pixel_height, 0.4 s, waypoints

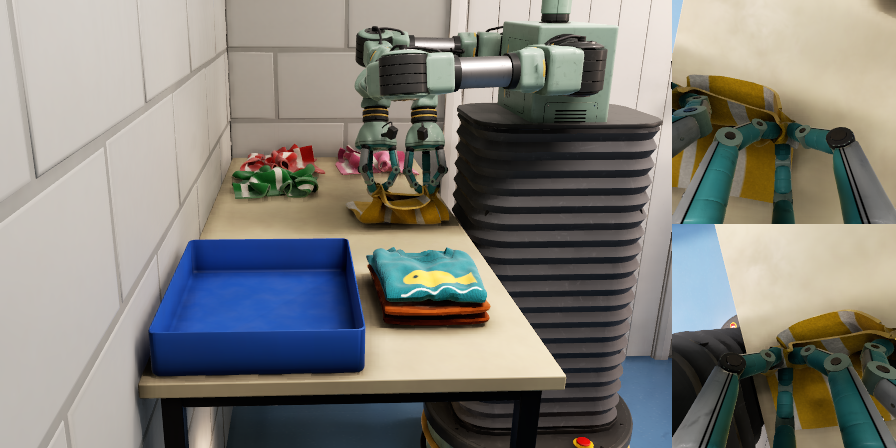R 210 415 1518, 4 95 -32, -76 24 61, 7, tips 0 -9 145, 9 8 144, -10 8 143. L 94 415 1520, 1 95 -32, -64 -24 -73, 7, tips 0 12 143, 11 -6 143, -7 -6 142. Base. Camera 506, 0 31 95, 100 -1 0

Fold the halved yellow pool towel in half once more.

R425186093498500499523t500529478i469480470m532479471 L374185095498501501519t500475482i469518472m529519472
